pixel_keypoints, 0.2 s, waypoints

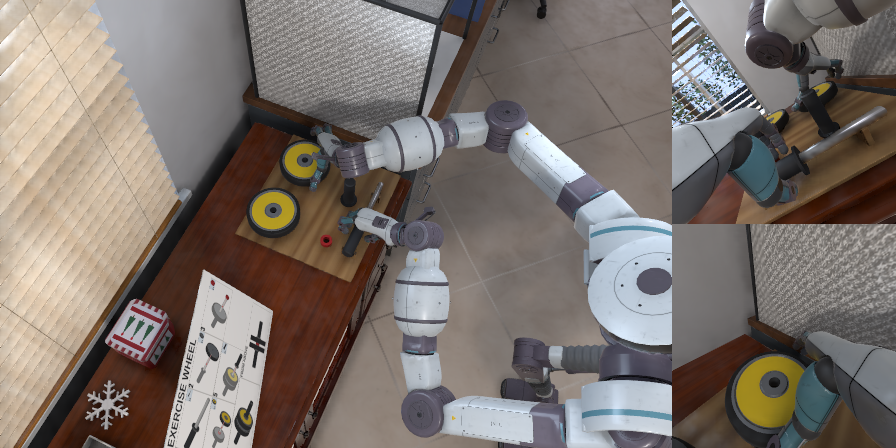R -75 -192 1840, -48 41 78, 2 -88 48, 119, tips 20 -44 130, 30 159 131, 6 161 132. L 66 23 1731, -33 30 89, 85 51 14, 49, tips 22 -23 153, 30 -92 155, 6 -93 154. Base. Camera 1599, 2 -46 -89

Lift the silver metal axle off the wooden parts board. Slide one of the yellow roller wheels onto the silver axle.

R493377500t501505504i500495505m500494505 L537491501530518501513504501t500494500i500505500m500505500 B500500500
